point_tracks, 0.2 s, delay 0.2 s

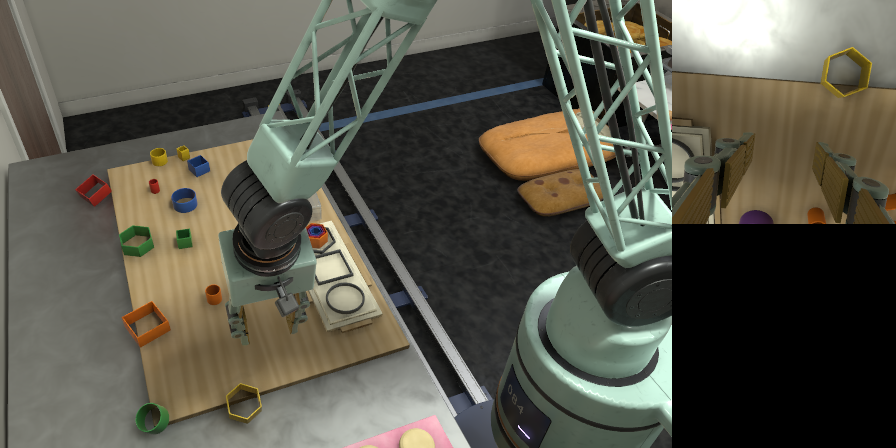R -112 166 1029, -8 57 82, -95 19 -23, 68. Base. Camera 925, 1 -73 -68
0: (266.7, 288.8, 0.931)
1: (293.1, 317.8, 1.039)
2: (240.5, 330.0, 1.019)
base: (0.000, 0.000, 0.000)

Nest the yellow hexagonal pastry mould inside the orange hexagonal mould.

0: (247.3, 344.5, 0.865)
1: (276.2, 367.1, 0.976)
2: (219.6, 379.8, 0.955)
